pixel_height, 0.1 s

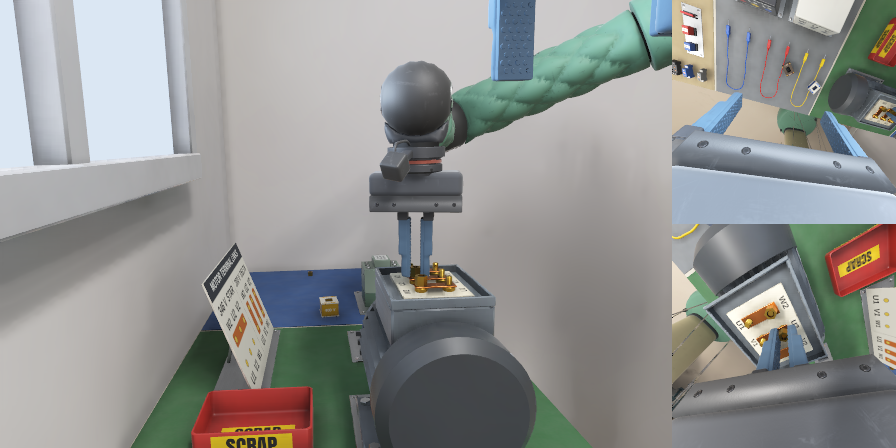R 97 160 614, 0 100 0, -98 0 20, 12. L 104 -42 221, 0 100 0, -11 0 99, 110. Base. Camera 389, 0 16 99, 100 3 0

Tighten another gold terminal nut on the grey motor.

R416265230499557501488 L576034432500500500500 B500500500
